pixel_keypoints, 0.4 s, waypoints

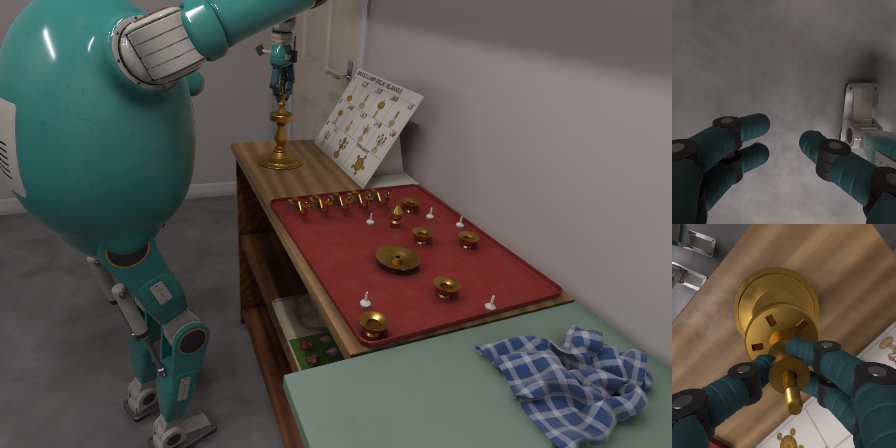R -163 -383 1275, -9 83 55, 36 -48 80, 6, tips 0 -12 145, 12 9 147, -12 12 146. L -674 120 1526, -8 87 49, 70 39 -60, 20, tips 0 19 146, 12 -18 147, -12 -18 147. Base. Camera 1314, 8 -88 -48

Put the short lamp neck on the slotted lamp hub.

R445244501442310497448306503t500496500i500504500m500504500 L307505501315553498308544502t500500500i500500500m500500500 B500500500
